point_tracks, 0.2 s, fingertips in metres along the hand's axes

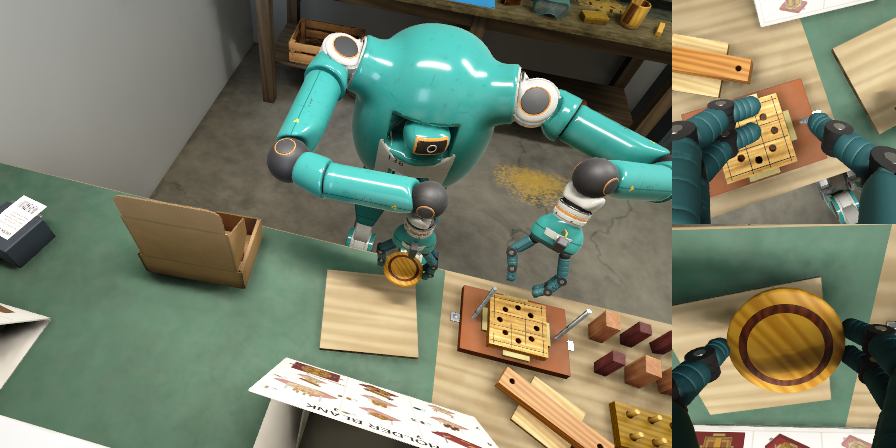R 156 96 1005, -8 60 79, 98 21 -6, 85, tips 0 -51 146, 12 51 147, -12 52 147. L 380 115 872, -34 84 42, -83 -48 29, 36, tips 0 27 145, 12 -26 146, -12 -26 146. Base. Camera 962, 7 -60 -80
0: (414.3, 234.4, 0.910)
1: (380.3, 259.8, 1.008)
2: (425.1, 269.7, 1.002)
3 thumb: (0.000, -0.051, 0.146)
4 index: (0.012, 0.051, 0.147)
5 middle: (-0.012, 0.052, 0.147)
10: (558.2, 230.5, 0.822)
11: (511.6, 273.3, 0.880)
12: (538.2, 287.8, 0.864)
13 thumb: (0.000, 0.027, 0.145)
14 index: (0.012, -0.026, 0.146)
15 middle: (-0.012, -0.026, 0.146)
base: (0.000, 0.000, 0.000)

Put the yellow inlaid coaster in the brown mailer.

0: (414.2, 229.4, 0.900)
1: (384.5, 251.6, 1.006)
2: (420.9, 268.3, 0.987)
3 thumb: (0.000, -0.042, 0.146)
4 index: (0.012, 0.045, 0.147)
5 middle: (-0.012, 0.045, 0.147)
10: (558.1, 230.6, 0.822)
11: (511.5, 273.4, 0.880)
12: (538.1, 287.9, 0.864)
15 middle: (-0.012, -0.025, 0.146)
